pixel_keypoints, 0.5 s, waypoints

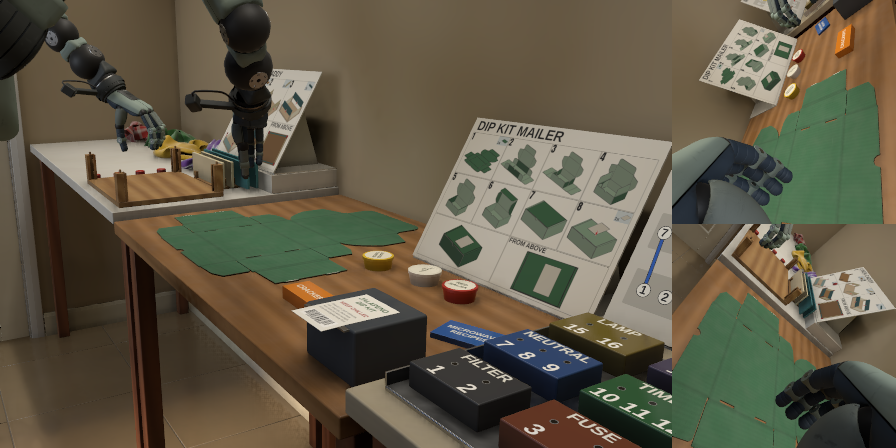R -151 -96 1153, -1 94 33, -11 -33 94, 55, tips 13 6 105, 18 73 105, 3 73 105, -10 74 102. L -407 -163 1426, 8 97 22, -97 3 25, 54, tips 13 -6 105, 18 -73 105, 3 -73 105, -10 -74 102. Base. Camera 1198, 0 -97 -25

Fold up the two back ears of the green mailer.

R406305500409422498409403502t500500500i500500500m500500500r500500500 L295293500287383500321380499t500500500i500500500m500500500r500500500 B599596438
